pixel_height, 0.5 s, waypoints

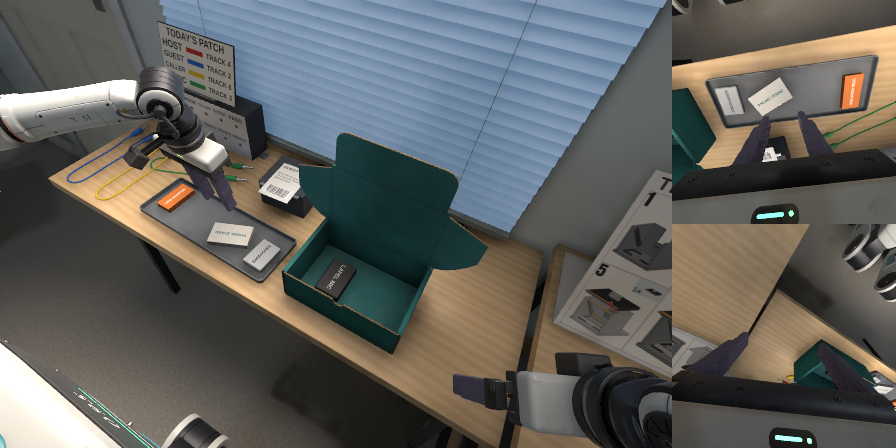R 253 475 127, 3 94 34, -100 0 9, 128. L -223 534 514, 9 99 15, -85 0 52, 51. Base. Camera 634, 3 76 65, 100 -4 0

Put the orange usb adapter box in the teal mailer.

R513389159500500500500 L173182064500501500500 B500500500
